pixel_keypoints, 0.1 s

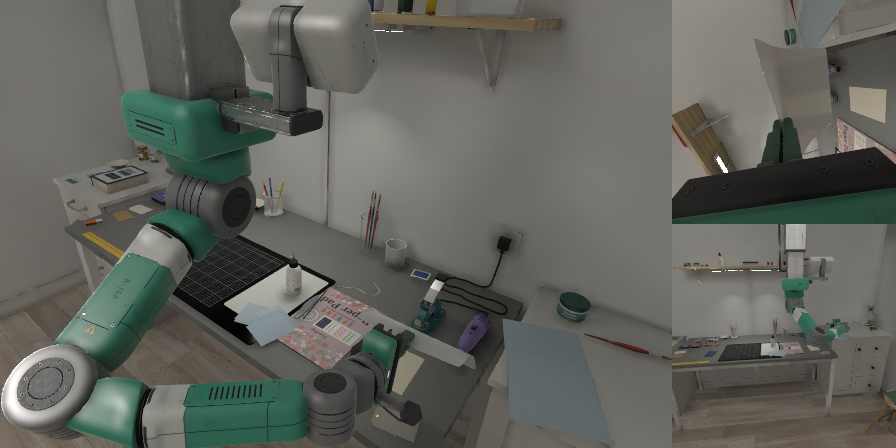R 125 204 731, 60 -19 78, -14 93 33, 2. Base. Camera 811, 3 -89 -46

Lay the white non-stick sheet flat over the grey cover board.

R533717501569665502568676499 B540501500
